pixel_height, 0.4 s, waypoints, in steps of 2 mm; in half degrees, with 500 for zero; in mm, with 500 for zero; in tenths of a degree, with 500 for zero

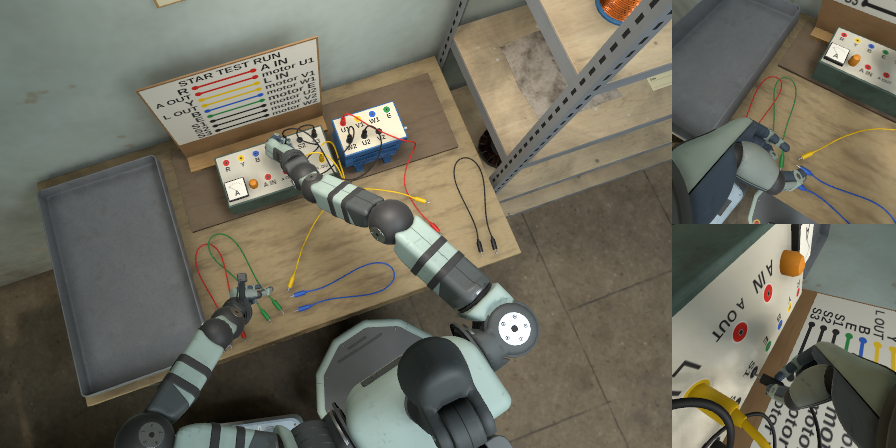R -143 1319 553, 17 63 76, -98 2 20, 2, tips 14 29 104, 13 49 105, 6 38 53, -8 36 47. L -178 1258 150, 67 65 35, 73 -65 -20, 18, tips 12 -18 104, 13 -61 105, 6 -36 62, -8 -34 55. Base. Camera 2268, 0 97 24, 100 0 0

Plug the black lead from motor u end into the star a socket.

R283140473500500500498t500510496i502491497m500500501r500500500 L262287505t500500500i500500500m500500500r500500500 B500500500
